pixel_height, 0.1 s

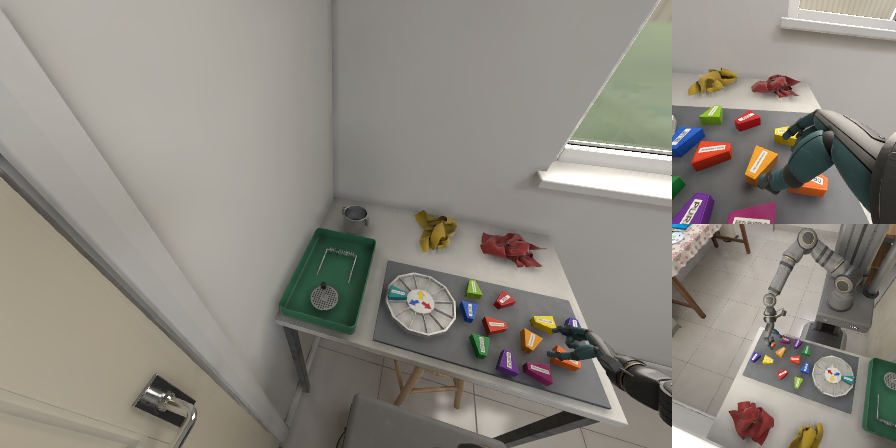R 524 629 256, -49 78 39, 63 0 78, 39, tips 12 4 104, 12 74 105, 5 36 62. Base. Camera 704, 0 69 73, 100 0 0

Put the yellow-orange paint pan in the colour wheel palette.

R551340071500500500501t500500500i500500500m500500500 B500500500
